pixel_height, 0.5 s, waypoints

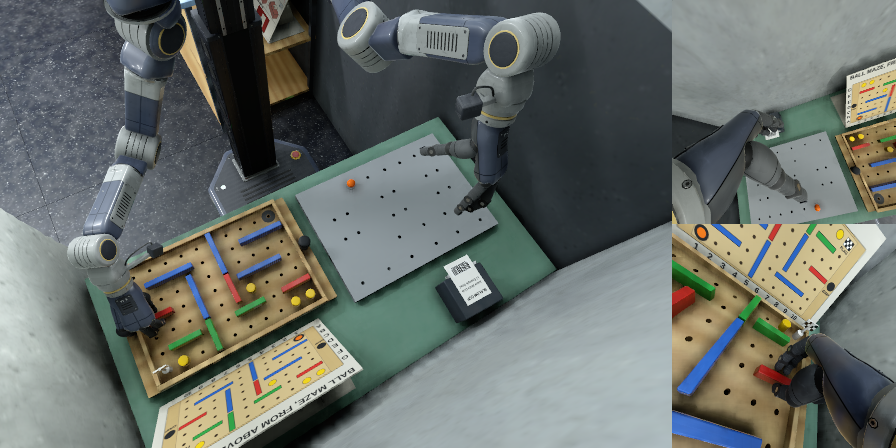R -353 985 147, 2 100 0, 43 -1 -90, 19, tips 15 29 125, 24 62 126, 6 63 126, -10 43 56, -22 42 51. L 235 571 322, -40 91 11, -58 -34 74, 96, tips 15 12 123, 21 -106 124, 4 -106 125, -13 -107 122, -28 -104 102. Base. Camera 1035, 8 92 38, 100 -8 0

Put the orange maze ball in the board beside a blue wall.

R179293078500500500520t500491500i499511499m500510500r500497509l501498506 L444178464 B500500500
